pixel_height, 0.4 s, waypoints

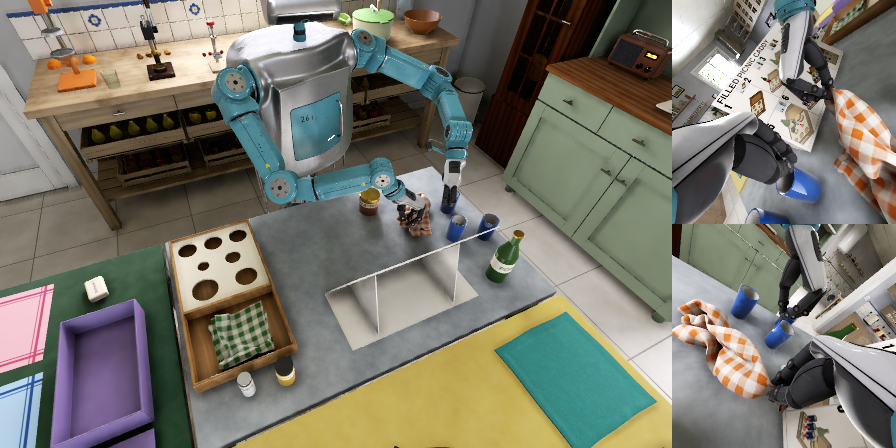R 241 821 794, 0 100 0, 100 0 -6, 0, tips 15 35 126, 22 48 125, 4 48 125. L 372 796 855, 7 99 -16, 18 14 97, 0, tips 13 -43 123, 22 -50 125, 3 -51 125. Base. Camera 928, 1 73 69, 100 -2 0

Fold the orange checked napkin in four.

R407219107t502519494i498491496m501496498 L433216059517487508543t501526501i500475501m500475500 B500500500
